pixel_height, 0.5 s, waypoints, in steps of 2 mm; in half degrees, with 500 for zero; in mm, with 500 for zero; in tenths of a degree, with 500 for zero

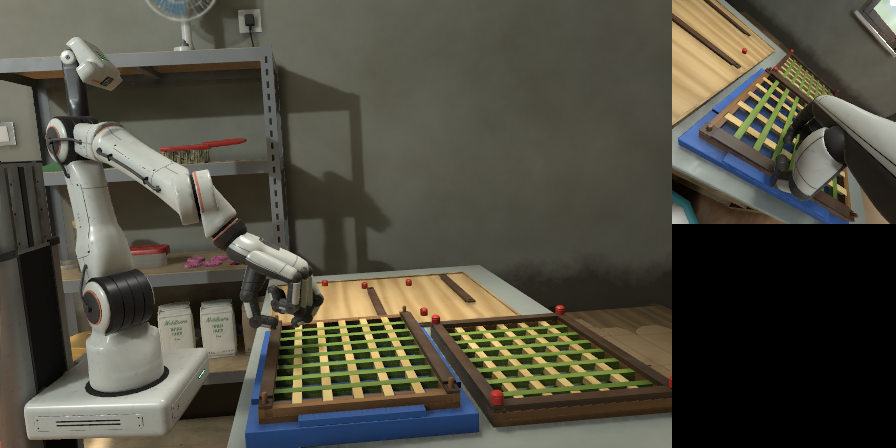R -113 326 949, 1 100 -1, 100 -1 7, 10, tips 24 44 155, 25 89 157, 9 63 98, -14 58 88, -30 56 80. Base. Camera 1171, -1 14 99, 100 6 0

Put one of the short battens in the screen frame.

R332295428500501500499t500500500i500500500m500499507r500500506l501499504 B500500500
